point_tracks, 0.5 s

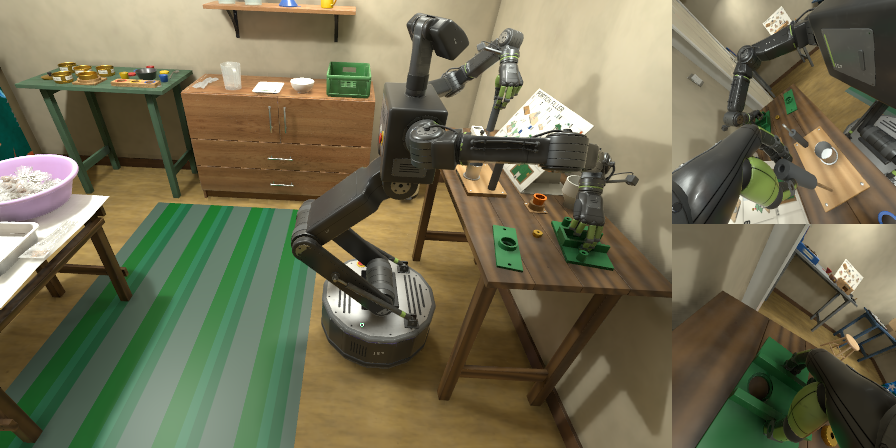R 735 44 1076, -3 80 59, -26 57 -78, 67, tips 15 5 125, 24 87 125, 6 87 125, -10 41 66, -22 39 59. L 584 -433 1300, -6 81 59, 6 -59 81, 20, tips 14 -28 124, 23 -63 125, 6 -63 125, -10 -43 56, -22 -42 51. Base. Camera 1476, 3 -80 -60
0: (599.4, 204.2, 1.004)
1: (576.6, 229.3, 1.110)
2: (584.7, 246.8, 1.041)
3: (0.015, 0.005, 0.125)
4: (0.024, 0.087, 0.125)
5: (0.006, 0.087, 0.125)
6: (-0.010, 0.041, 0.066)
7: (-0.022, 0.039, 0.059)
10: (507.8, 68.2, 1.230)
11: (494.9, 101.7, 1.316)
12: (498.3, 105.2, 1.284)
13: (0.014, -0.028, 0.124)
14: (0.023, -0.063, 0.125)
15: (0.006, -0.063, 0.125)
16: (-0.010, -0.043, 0.056)
17: (-0.022, -0.042, 0.051)
base: (0.000, 0.000, 0.000)

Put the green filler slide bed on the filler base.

0: (599.3, 204.5, 1.005)
1: (577.3, 231.0, 1.103)
2: (583.8, 245.1, 1.049)
3: (0.016, 0.022, 0.124)
4: (0.023, 0.078, 0.125)
5: (0.006, 0.078, 0.124)
6: (-0.010, 0.040, 0.059)
7: (-0.021, 0.039, 0.053)
10: (507.8, 68.3, 1.230)
11: (495.5, 102.4, 1.311)
12: (497.6, 104.6, 1.290)
13: (0.016, -0.043, 0.120)
14: (0.022, -0.055, 0.123)
15: (0.006, -0.057, 0.122)
17: (-0.021, -0.041, 0.052)
